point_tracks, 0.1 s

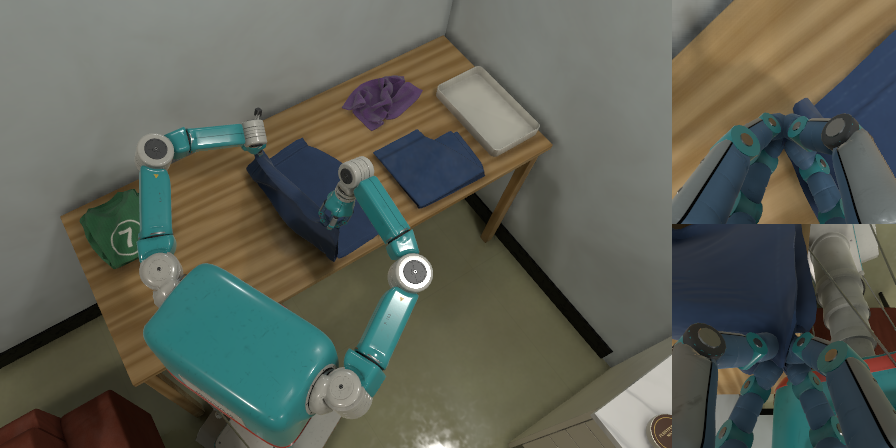R -16 0 1513, -31 61 73, -20 71 -68, 6, tips 0 -13 119, 5 0 122, 0 6 124, -9 0 122. L -273 -260 1770, -16 1 99, 81 -58 14, 0, tips 0 6 122, 3 0 125, 0 -6 125, -10 0 119. Base. Camera 2351, 0 -47 -88
0: (343.2, 195.2, 1.425)
1: (330.3, 219.6, 1.522)
2: (328.4, 226.3, 1.504)
3: (0.000, -0.013, 0.119)
4: (0.005, 0.000, 0.122)
5: (0.000, 0.006, 0.124)
6: (-0.009, 0.000, 0.122)
10: (252.4, 137.9, 1.652)
11: (254.4, 142.1, 1.771)
12: (249.4, 145.5, 1.769)
13: (0.000, 0.006, 0.122)
14: (0.003, 0.000, 0.125)
15: (0.000, -0.006, 0.125)
16: (-0.010, 0.000, 0.119)
base: (0.000, 0.000, 0.000)

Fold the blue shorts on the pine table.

0: (346.3, 194.2, 1.429)
1: (334.2, 218.8, 1.526)
2: (332.8, 223.9, 1.513)
3: (0.000, 0.010, 0.101)
4: (-0.034, 0.000, 0.077)
5: (0.000, -0.035, 0.073)
6: (0.031, 0.000, 0.078)
10: (255.6, 136.7, 1.657)
11: (257.4, 140.9, 1.777)
12: (252.4, 144.3, 1.774)
13: (0.000, -0.025, 0.094)
14: (-0.040, 0.000, 0.071)
15: (0.000, 0.038, 0.071)
16: (0.025, 0.000, 0.085)
